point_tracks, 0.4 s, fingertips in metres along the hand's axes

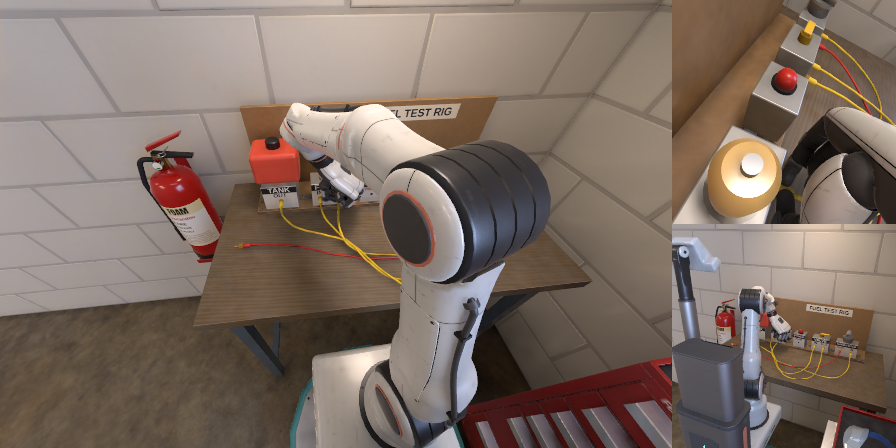R 5 -72 754, -21 55 81, 98 12 16, 0, tips 21 53 155, 26 78 158, 9 64 89, -14 61 79, -32 60 72. Base. Camera 1408, 0 -68 -73
0: (345.5, 174.4, 0.657)
1: (333.6, 200.4, 0.752)
2: (339.6, 201.3, 0.756)
3 thumb: (0.021, 0.053, 0.155)
4 index: (0.026, 0.078, 0.158)
5 middle: (0.009, 0.064, 0.089)
6 ring: (-0.014, 0.061, 0.079)
7 little: (-0.032, 0.060, 0.072)
base: (0.000, 0.000, 0.000)

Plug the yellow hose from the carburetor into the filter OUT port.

0: (344.8, 171.9, 0.662)
1: (333.2, 198.0, 0.758)
2: (339.1, 198.9, 0.761)
3 thumb: (0.028, 0.081, 0.137)
4 index: (0.032, 0.049, 0.137)
6 ring: (-0.014, 0.062, 0.079)
7 little: (-0.031, 0.059, 0.071)
